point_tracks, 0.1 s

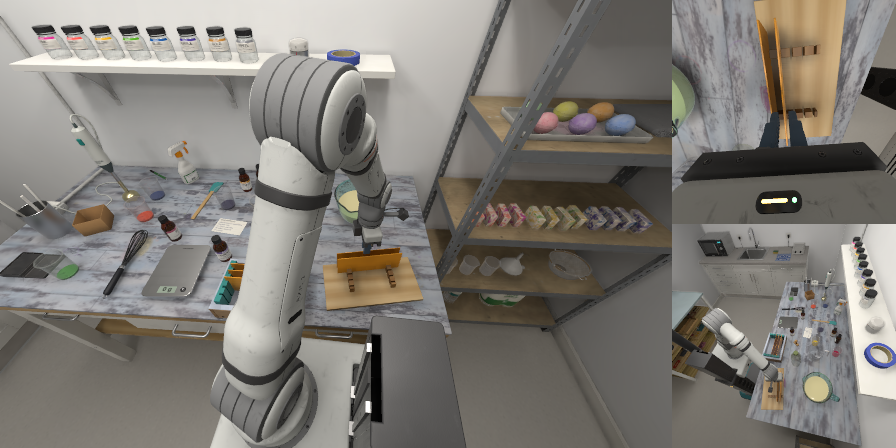R 93 73 769, 0 68 73, 11 73 -67, 13. Base. Head -84 47. Camera 757, 0 -68 -73
0: (369.1, 219.9, 0.681)
1: (364.1, 242.4, 0.780)
2: (366.2, 250.8, 0.758)
base: (0.000, 0.000, 0.000)
head: (-1.465, 0.820)

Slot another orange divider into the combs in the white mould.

0: (368.3, 225.6, 0.698)
1: (363.5, 246.9, 0.797)
2: (365.6, 255.2, 0.775)
